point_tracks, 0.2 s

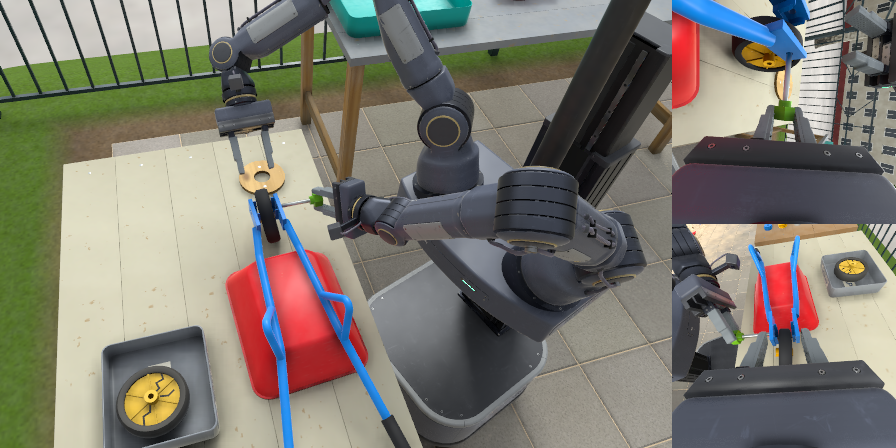R -161 -118 1036, 23 97 -3, -95 22 -20, 48. L -34 -52 1090, -66 -22 72, -10 -92 -38, 26. Base. Camera 1652, 6 -63 -78
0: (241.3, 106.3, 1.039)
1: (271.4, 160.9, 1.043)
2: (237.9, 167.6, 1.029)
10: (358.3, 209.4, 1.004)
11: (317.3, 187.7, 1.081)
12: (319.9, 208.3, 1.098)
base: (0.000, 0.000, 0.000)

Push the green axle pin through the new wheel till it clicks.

0: (240.6, 109.6, 1.065)
1: (270.7, 162.4, 1.068)
2: (238.1, 169.5, 1.056)
10: (358.3, 209.4, 1.004)
11: (318.1, 193.6, 1.086)
12: (319.2, 202.5, 1.094)
